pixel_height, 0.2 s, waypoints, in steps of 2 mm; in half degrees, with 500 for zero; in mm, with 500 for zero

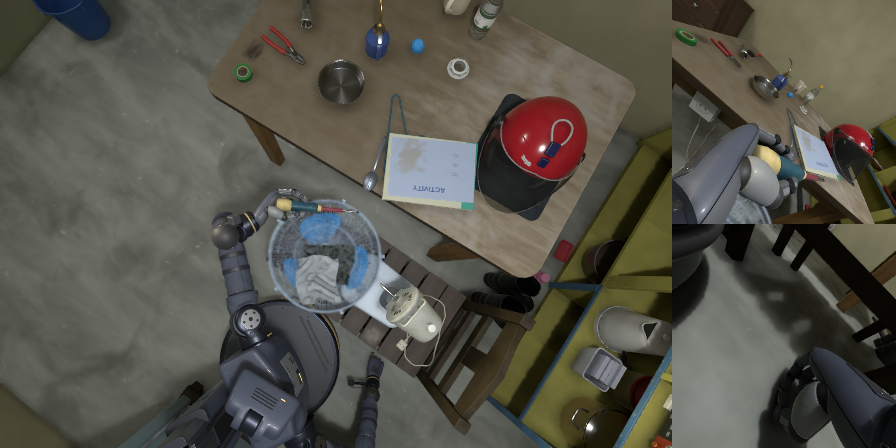R 162 1897 -454, 0 100 0, 26 0 97, 0, tips 18 37 106, 19 54 107, 7 44 64, -10 42 58, -22 41 52. L -98 978 176, 98 20 -9, -6 -17 -98, 16, tips 16 -28 124, 24 -60 125, 6 -58 124, -10 -43 56, -22 -41 51. Camera 1897, -1 99 13, 100 1 0

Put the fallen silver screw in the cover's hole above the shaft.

R369359000500500500500t501503499i501497498m500500501r500499500l500500500 L302205460500500500486t504472489i496519492m500512494r500500500l501500500
